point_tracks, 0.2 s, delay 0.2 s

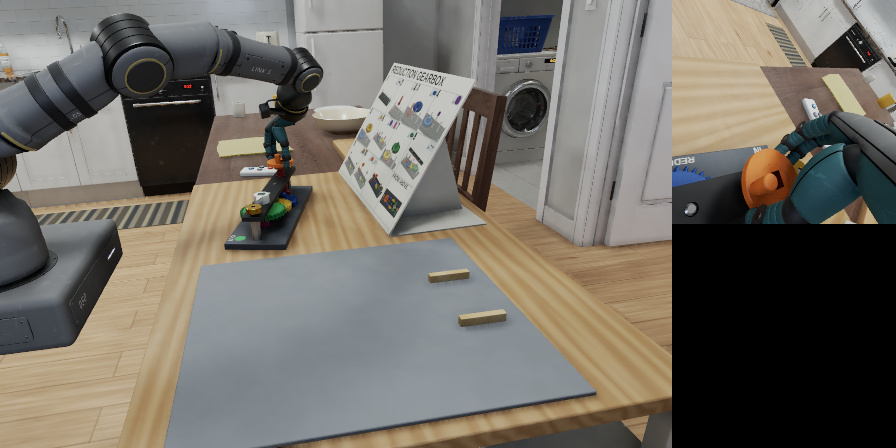R -121 -136 1029, 4 92 38, -52 -31 80, 49, tips 12 6 105, 20 67 105, 6 68 105. Base. Camera 363, -4 -92 -39
0: (273.3, 102.1, 0.982)
1: (285.4, 162.7, 1.001)
2: (271.7, 156.1, 1.056)
3: (0.012, 0.006, 0.105)
4: (0.020, 0.067, 0.105)
5: (0.006, 0.068, 0.105)
base: (0.000, 0.000, 0.000)

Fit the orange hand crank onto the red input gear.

0: (272.9, 106.3, 0.986)
1: (283.6, 165.8, 1.011)
2: (272.9, 160.4, 1.055)
3: (0.013, 0.023, 0.103)
4: (0.019, 0.059, 0.105)
5: (0.006, 0.059, 0.104)
